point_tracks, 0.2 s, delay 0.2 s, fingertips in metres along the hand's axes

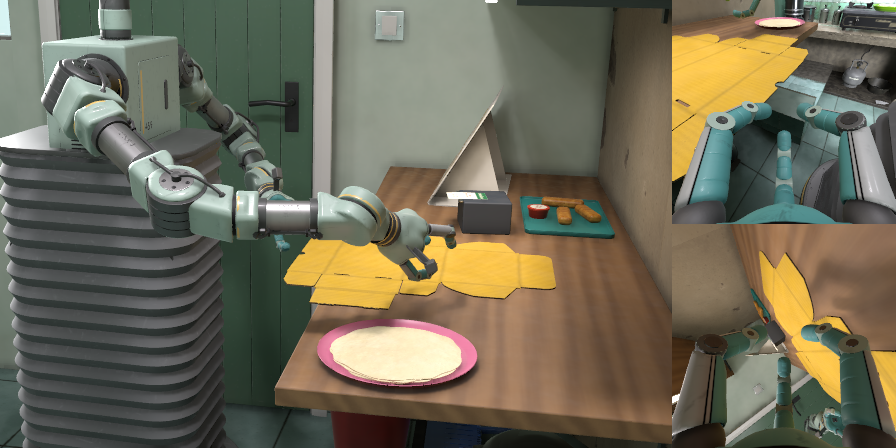R 175 46 1521, 61 24 75, -77 39 50, 45, tips 0 -30 147, 27 16 147, -26 15 147. L -108 23 1874, 28 53 -80, -78 -36 -51, 35, tips 0 25 147, 22 -13 147, -23 -13 147. Base. Camera 558, 2 -96 -28
0: (396.2, 232.9, 1.430)
1: (449.2, 241.9, 1.504)
2: (418.8, 255.8, 1.537)
3 thumb: (0.000, -0.030, 0.147)
4 index: (0.027, 0.016, 0.147)
5 middle: (-0.026, 0.015, 0.147)
10: (273.3, 205.4, 1.971)
11: (275.1, 228.8, 1.860)
12: (295.5, 237.9, 1.888)
13 thumb: (0.000, 0.025, 0.147)
14 index: (0.022, -0.013, 0.147)
15 middle: (-0.023, -0.013, 0.147)
base: (0.000, 0.000, 0.000)

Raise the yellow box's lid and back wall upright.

0: (396.3, 233.0, 1.430)
1: (449.3, 242.0, 1.504)
2: (418.9, 255.8, 1.537)
3 thumb: (0.000, -0.031, 0.147)
4 index: (0.026, 0.015, 0.146)
10: (294.9, 210.8, 1.950)
11: (297.9, 234.8, 1.839)
12: (318.4, 243.9, 1.867)
13 thumb: (0.000, 0.026, 0.146)
